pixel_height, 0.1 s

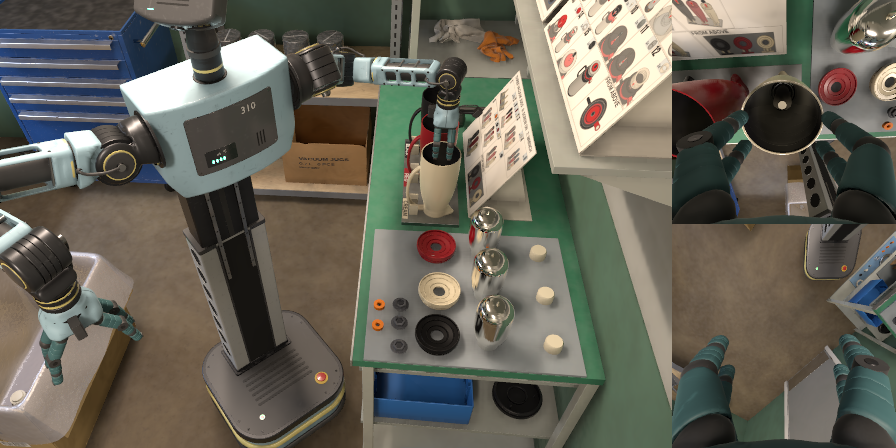R -424 788 494, 0 100 0, 81 0 58, 112, tips 19 -66 131, 19 66 131, -19 66 131, -19 -66 131. L 256 1009 1259, 0 100 0, -17 0 -99, 76, tips 18 47 131, 19 -45 131, -19 -45 131, -19 45 131. Base. Camera 1284, -3 72 69, 100 4 0

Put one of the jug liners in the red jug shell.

R093346496500500500500 L454149287500479500514t500506500i500492500m500492500r500507500 B500500500
